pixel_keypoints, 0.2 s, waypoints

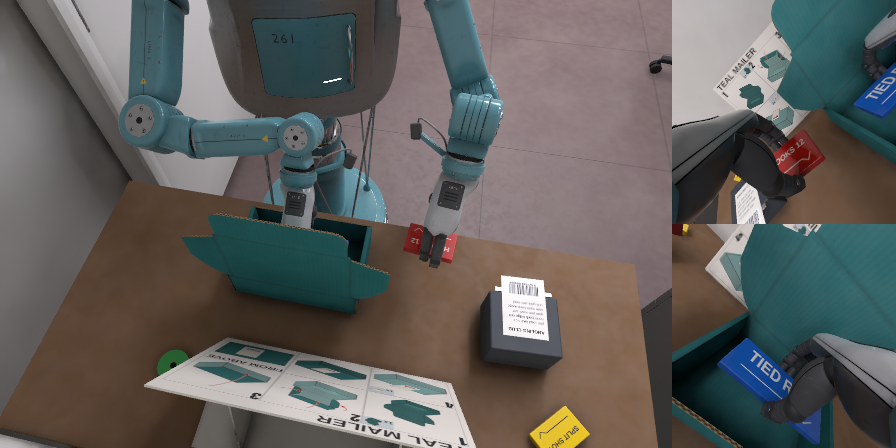R -61 41 908, 3 53 85, -22 83 -51, 50, tips 15 13 124, 21 77 126, 4 77 125. L 167 28 820, 3 53 85, 30 -81 50, 49, tips 15 -16 124, 21 -79 125, 4 -80 125. Base. Camera 878, -3 -53 -85

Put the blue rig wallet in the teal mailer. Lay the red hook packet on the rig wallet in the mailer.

R464496537472526529466562538t501521497i500486498m500493499 L606464500597504496592542505t501480497i500513499m500507499 B500500500
